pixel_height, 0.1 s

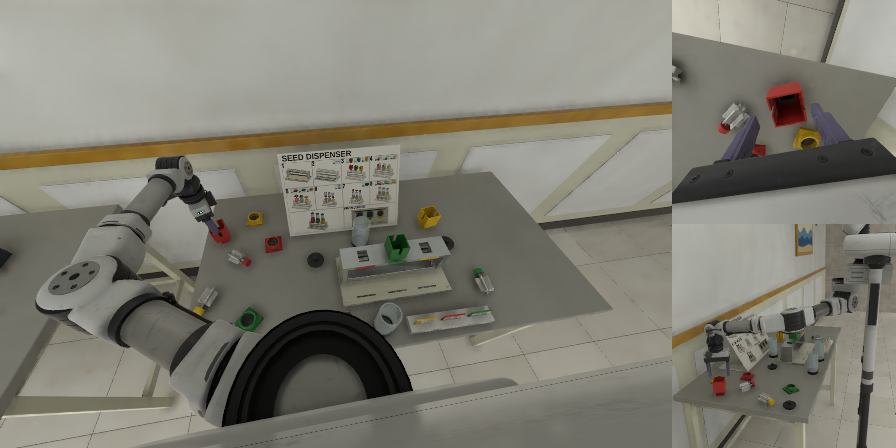R -420 598 472, 0 100 0, -53 0 85, 72. Base. Head -8 52. Camera 707, 0 79 61, 100 0 0

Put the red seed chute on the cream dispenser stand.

R215224085499501500500
